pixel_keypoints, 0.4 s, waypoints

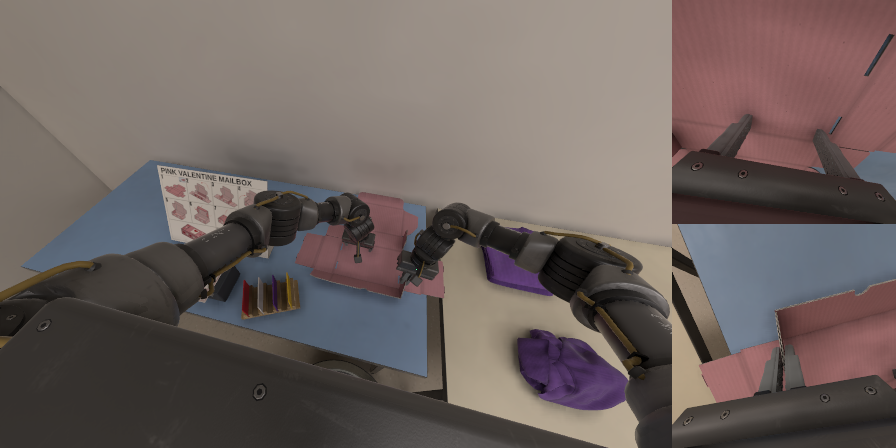R 228 187 749, -16 67 73, -96 -29 5, 6. L 89 86 895, 9 37 92, -95 -24 18, 85. Base. Camera 775, 0 -62 -79

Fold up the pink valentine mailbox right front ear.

R577536564567570548563569548 L522519512508528511535539509 B500500500
